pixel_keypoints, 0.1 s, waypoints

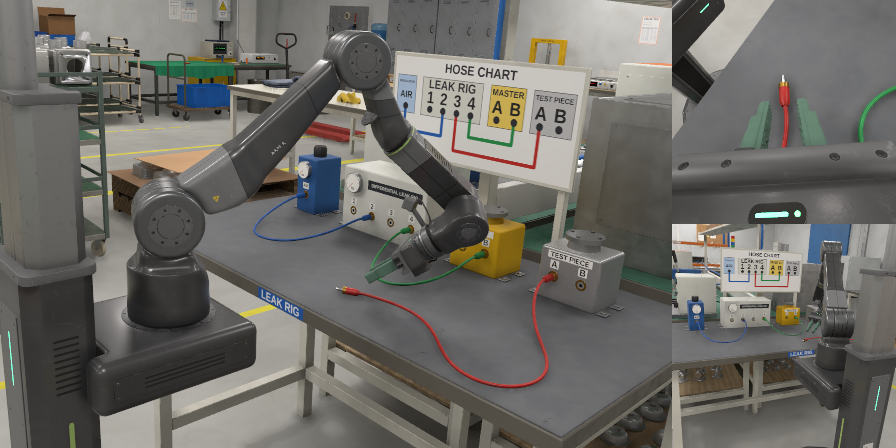R 79 103 1409, -78 48 41, 32 -25 91, 27. Base. Camera 549, 5 -96 -28

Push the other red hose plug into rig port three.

R566547513516592513523581512 B500500500
